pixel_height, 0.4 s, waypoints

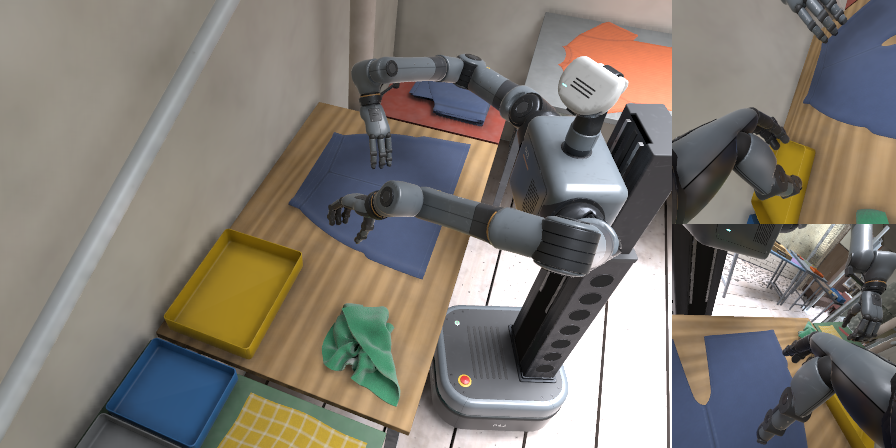R 124 1020 1184, 0 100 -1, 23 -1 -97, 96, tips 17 -13 122, 29 106 123, 6 107 125, -18 107 121. L 33 985 849, -29 95 -12, 53 6 -84, 52, tips 17 -13 123, 27 -81 125, 6 -81 124, -16 -82 121. Base. Camera 1234, 0 75 66, 100 0 0

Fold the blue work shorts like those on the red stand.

R378149214t500500500i500500500m500500500r500500500 L350228249500500500499t500500500i500500500r500500500 B507499354
